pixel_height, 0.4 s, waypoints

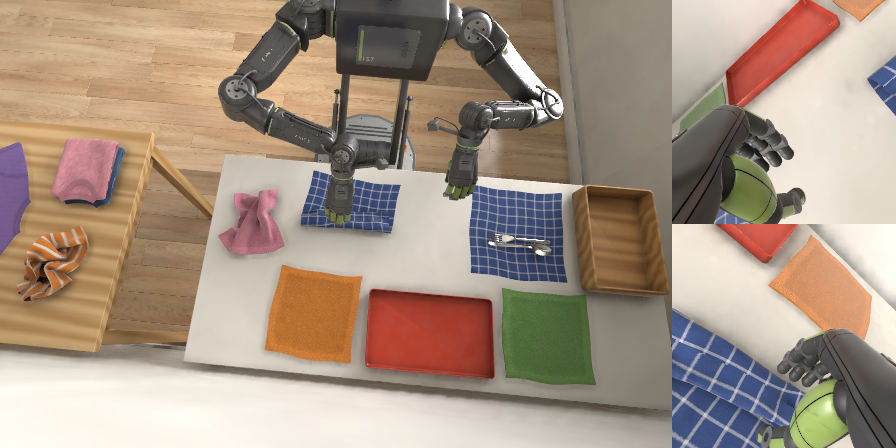R 29 1053 371, 1 99 10, -10 10 -99, 55, tips 15 12 125, 21 82 126, 4 82 125, -12 83 121, -28 84 109. L 331 1009 423, 0 100 -5, 11 5 99, 30, tips 15 -24 124, 21 -69 125, 4 -70 125, -12 -70 122, -28 -72 109. Base. Camera 1125, 0 96 29, 100 0 0

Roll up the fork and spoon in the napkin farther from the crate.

R346218030503500500501t500500500i500500500m500500500r500500500 L465189129504500500499t500500500i500499500m500499500r500500500l500500500 B500500500
